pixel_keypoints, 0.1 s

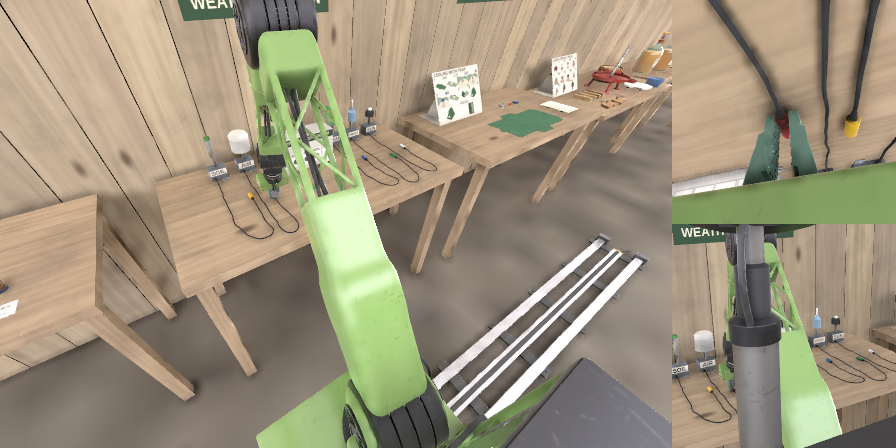R -256 -113 1108, -17 49 86, -88 33 -36, 14. Base. Camera 670, 0 -73 -68

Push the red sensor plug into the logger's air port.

R436428497439455495434457499
